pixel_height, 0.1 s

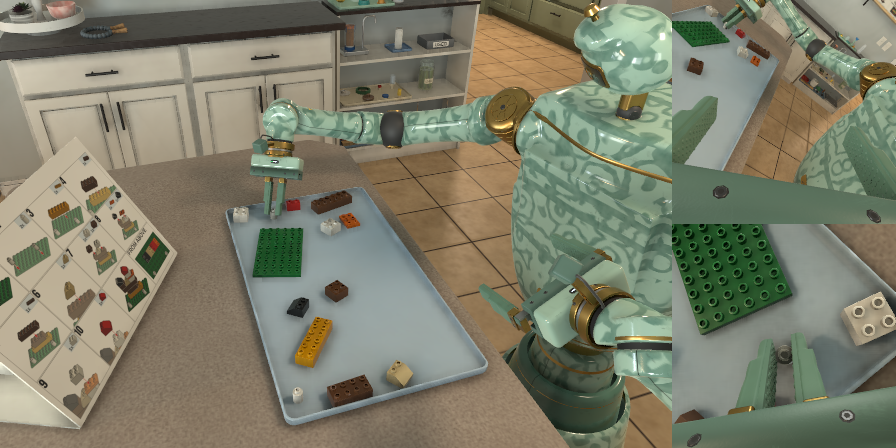R -142 678 1041, -10 83 -55, -98 1 18, 14. L 251 461 566, -32 26 91, 83 -40 40, 110. Base. Camera 707, 0 57 82, 100 0 0

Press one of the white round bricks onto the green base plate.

R272206035500500500486 L524267246
